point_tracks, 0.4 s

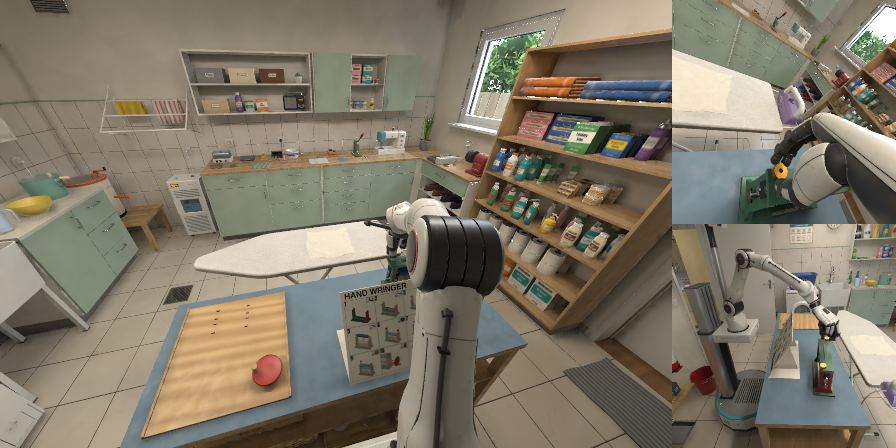R 240 129 952, 0 85 53, 39 -49 78, 19, tips 13 48 176, 40 83 177, 16 92 177, -14 59 88, -31 58 79. Base. Camera 816, 0 -85 -53
0: (395.5, 229.7, 0.889)
1: (390.6, 256.0, 0.937)
2: (392.3, 250.6, 0.967)
3: (0.013, 0.048, 0.176)
4: (0.040, 0.083, 0.177)
5: (0.016, 0.092, 0.177)
6: (-0.014, 0.059, 0.088)
7: (-0.031, 0.058, 0.079)
base: (0.000, 0.000, 0.000)

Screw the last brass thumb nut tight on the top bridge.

0: (395.6, 229.8, 0.889)
1: (390.9, 255.2, 0.942)
2: (392.1, 251.6, 0.962)
3: (0.025, 0.055, 0.174)
4: (0.031, 0.084, 0.177)
5: (0.008, 0.083, 0.176)
